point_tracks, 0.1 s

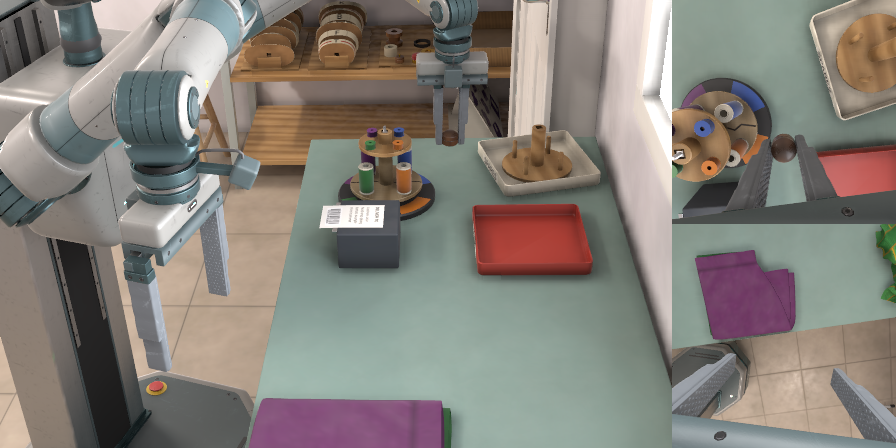R -161 106 1098, 5 84 53, -36 51 -78, 128. L 220 -168 1919, 4 85 53, 100 -2 -4, 31. Base. Camera 1031, -5 -84 -53
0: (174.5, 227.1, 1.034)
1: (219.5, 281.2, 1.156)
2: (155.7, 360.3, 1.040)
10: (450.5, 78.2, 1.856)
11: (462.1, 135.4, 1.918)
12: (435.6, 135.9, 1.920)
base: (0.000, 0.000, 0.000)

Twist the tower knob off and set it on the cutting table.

0: (174.5, 227.2, 1.034)
1: (219.6, 281.2, 1.156)
2: (155.8, 360.3, 1.040)
10: (466.4, 109.4, 1.886)
11: (470.2, 164.9, 1.949)
12: (459.8, 165.2, 1.950)
